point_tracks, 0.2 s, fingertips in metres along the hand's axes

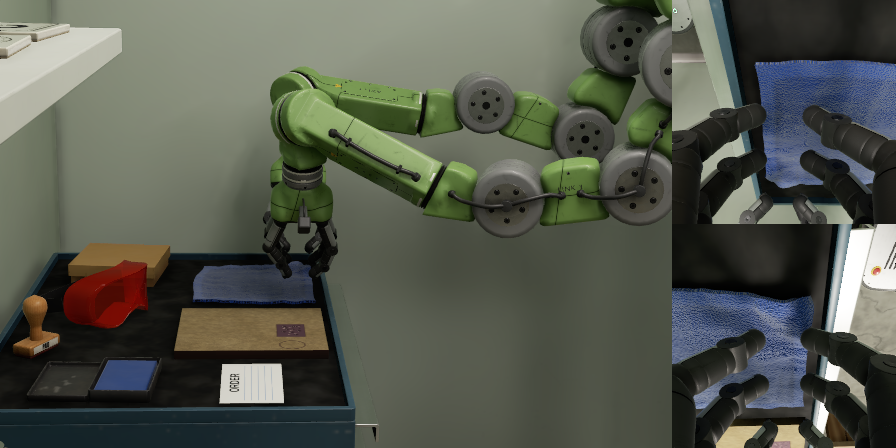R -63 32 1803, 0 99 -11, 100 1 5, 24, tips 18 -20 147, 18 20 147, -18 20 147, -18 -20 147. L -55 60 1686, -4 83 55, -100 -1 -5, 24, tips 18 20 147, 18 -20 147, -18 -20 147, -18 20 147. Camera 518, 2 -97 -24
0: (297.3, 170.4, 1.816)
1: (283.6, 242.5, 1.802)
2: (310.1, 242.7, 1.804)
3 thumb: (0.018, -0.020, 0.147)
4 index: (0.018, 0.020, 0.147)
5 middle: (-0.018, 0.020, 0.147)
6 ring: (-0.018, -0.020, 0.147)
10: (301.0, 196.0, 1.620)
11: (284.8, 261.9, 1.685)
12: (313.7, 262.1, 1.688)
13 thumb: (0.018, 0.020, 0.147)
14 index: (0.018, -0.020, 0.147)
15 middle: (-0.018, -0.020, 0.147)
16 ring: (-0.018, 0.020, 0.147)

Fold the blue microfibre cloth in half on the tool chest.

0: (298.3, 170.3, 1.817)
1: (284.5, 242.4, 1.802)
2: (311.2, 242.6, 1.805)
4 index: (0.018, 0.019, 0.147)
5 middle: (-0.018, 0.019, 0.147)
6 ring: (-0.018, -0.019, 0.147)
10: (301.9, 196.0, 1.619)
11: (285.7, 261.9, 1.685)
12: (314.6, 262.1, 1.687)
13 thumb: (0.018, 0.020, 0.146)
14 index: (0.018, -0.020, 0.146)
15 middle: (-0.018, -0.020, 0.146)
16 ring: (-0.018, 0.020, 0.146)
